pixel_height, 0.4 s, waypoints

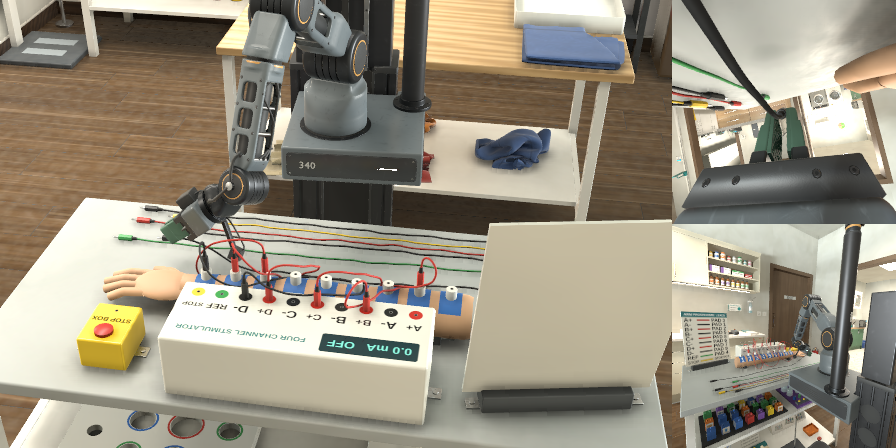R -310 962 1455, -77 62 15, -25 -8 -96, 10. Base. Camera 1035, 0 54 84, 100 0 0

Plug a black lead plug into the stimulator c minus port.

R203200153468528473490 B500500500
